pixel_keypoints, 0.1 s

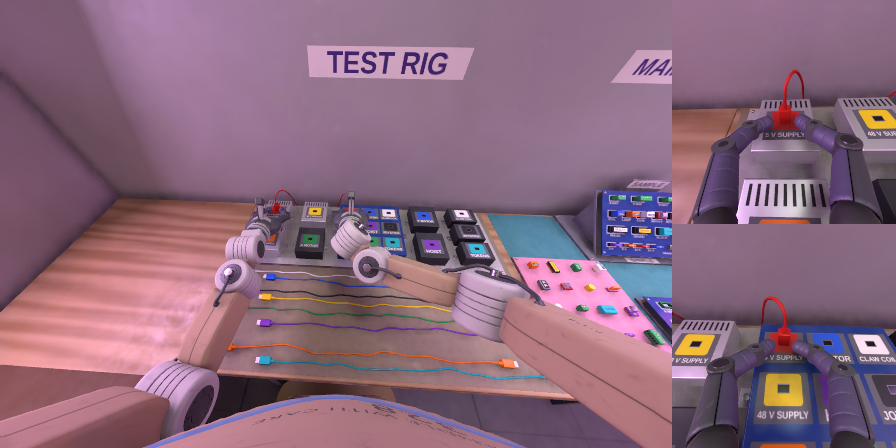R 47 -39 709, 6 -31 95, 100 6 -5, 19, tips 0 -18 145, 0 17 146. L -196 -44 716, 2 -44 90, 100 3 -1, 24, tips 0 21 146, 0 -19 146. Base. Head 0 48. Camera 1376, 0 -67 -75

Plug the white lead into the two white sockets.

R514503480506483483521485483t500498501i500502501 L424508480445482483428481483t500500500i500499500 B500500500
